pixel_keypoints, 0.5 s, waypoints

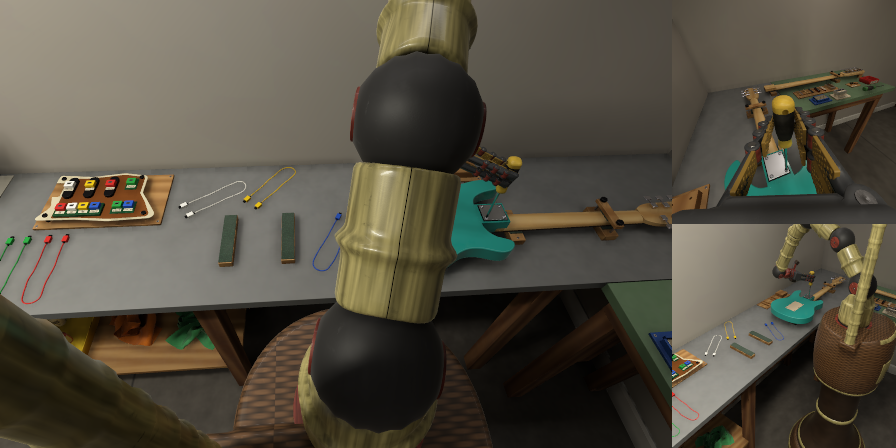R 389 -122 858, 91 41 10, -27 75 -61, 32. Base. Camera 832, 3 -62 -78

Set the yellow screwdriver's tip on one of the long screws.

R624375525667415493665422517 B500500500
